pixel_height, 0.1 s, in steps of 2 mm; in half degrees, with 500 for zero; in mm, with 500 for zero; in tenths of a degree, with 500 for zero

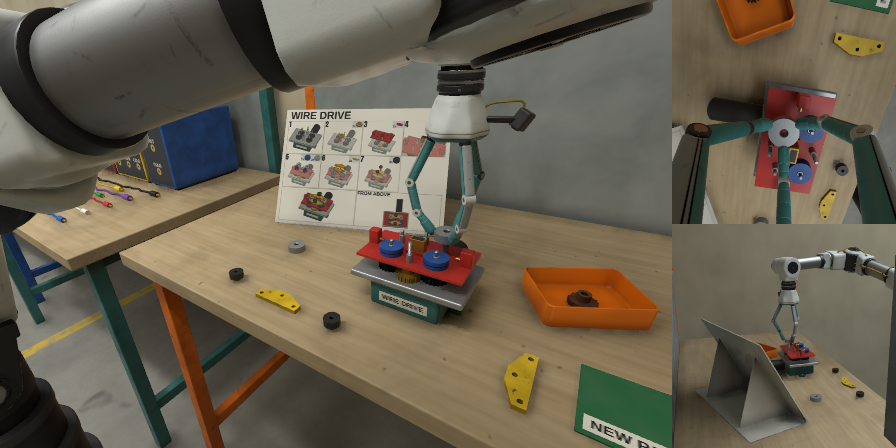R 163 254 501, 0 100 -1, -82 0 -57, 33, tips 0 -23 199, 20 11 199, -20 11 199. Base. Camera 1205, -2 42 90, 100 5 0

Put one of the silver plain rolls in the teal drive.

R446234471500500500485t500509498i486492496m514493495 B500500500
